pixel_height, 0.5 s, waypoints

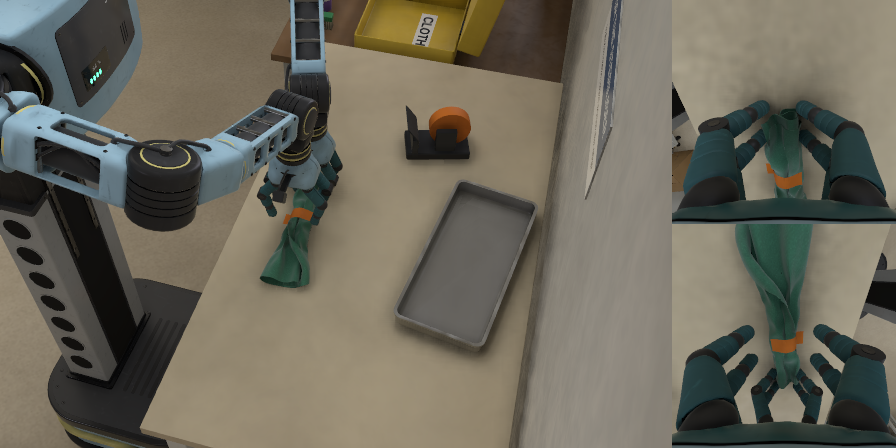R -73 1077 926, 0 100 0, -97 0 25, 61, tips 18 -38 131, 19 39 131, -19 39 131, -19 -39 131. L -48 1130 1035, 0 100 0, 96 0 -29, 26, tips 19 20 131, 19 -23 131, -19 -24 131, -19 24 131. Base. Camera 1145, 0 77 64, 100 0 0

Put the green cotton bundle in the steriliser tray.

R296206068500500500501t500500500i500500500m500500500r500500500 L312181014500500500482t500490500i500509500m500510500r500491500 B500500500
